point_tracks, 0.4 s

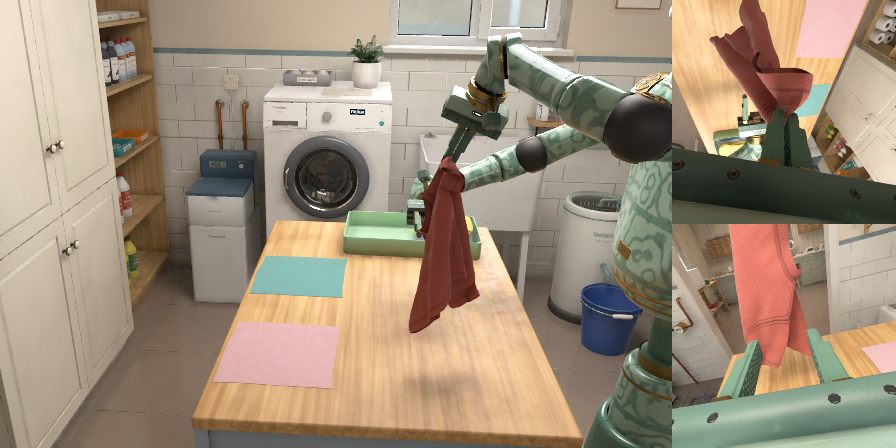R 219 19 1412, -8 47 -88, -100 -4 7, 50. L 222 -133 1189, -31 71 63, -92 -40 0, 3. Base. Camera 778, 1 -93 -36
0: (428.6, 207.4, 1.517)
1: (447.1, 231.8, 1.409)
2: (416.1, 230.6, 1.414)
10: (480.2, 100.7, 1.114)
11: (446.0, 151.0, 1.189)
12: (457.0, 155.8, 1.189)
base: (0.000, 0.000, 0.000)

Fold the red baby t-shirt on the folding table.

0: (428.7, 207.4, 1.517)
1: (447.1, 231.8, 1.409)
2: (416.1, 230.6, 1.414)
10: (478.7, 100.3, 1.111)
11: (446.5, 150.5, 1.189)
12: (456.8, 155.8, 1.186)
